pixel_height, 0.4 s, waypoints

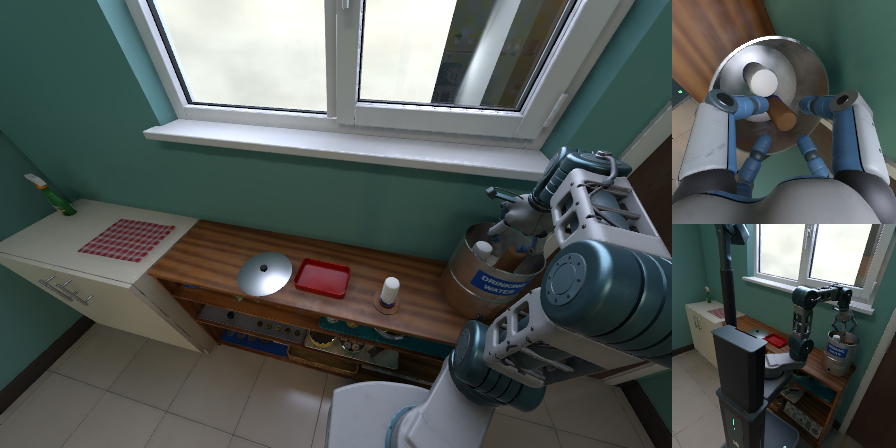R 490 441 439, 23 93 29, 96 -26 7, 61, tips 0 -40 157, 40 0 157, 0 40 157, -40 0 157. Base. Camera 768, 0 67 74, 100 0 0

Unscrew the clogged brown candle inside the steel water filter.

R519243289467459515500t500500501i499500500m500500500r501500500 B500500500
